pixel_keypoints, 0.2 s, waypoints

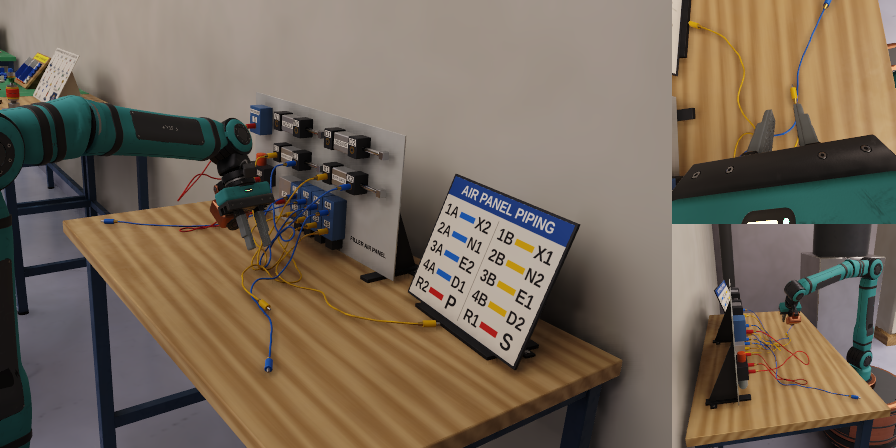R -161 38 1389, 31 94 -12, -77 17 -61, 28. Base. Camera 617, 5 -95 -32

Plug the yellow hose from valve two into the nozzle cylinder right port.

R408483496431562491410568493 B500500500
